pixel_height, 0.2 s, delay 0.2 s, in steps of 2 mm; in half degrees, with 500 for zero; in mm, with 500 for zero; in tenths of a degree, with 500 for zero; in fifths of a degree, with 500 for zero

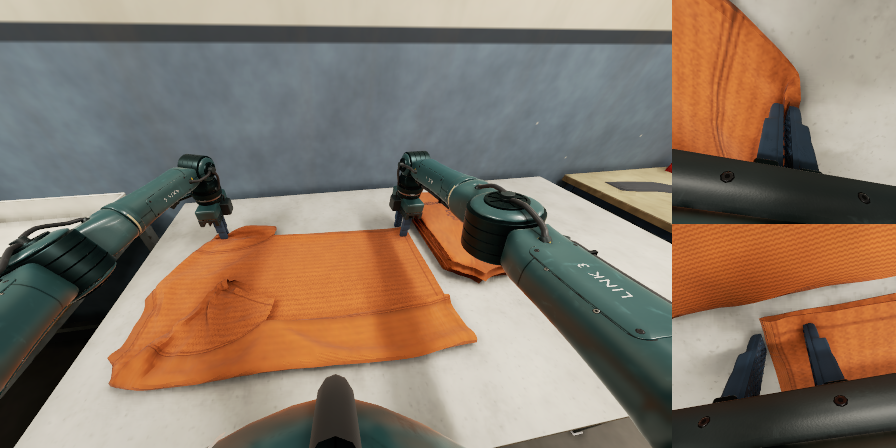R 201 437 542, 0 100 0, 15 0 -99, 37. L -331 430 506, -1 100 3, -14 -3 99, 4. Base. Head 0 38. Camera 1251, 0 61 79, 100 0 0

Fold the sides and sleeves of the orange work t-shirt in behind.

R400228405500500501484 L223233410500500500496 B500500500
